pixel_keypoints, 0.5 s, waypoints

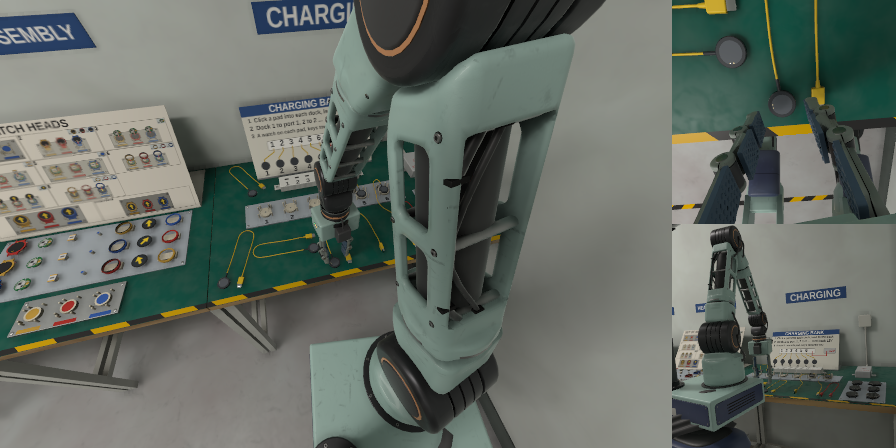R -2 79 681, 0 60 80, 91 -33 25, 46. Base. Camera 650, 0 -61 -79

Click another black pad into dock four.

R497516547489555544507547536
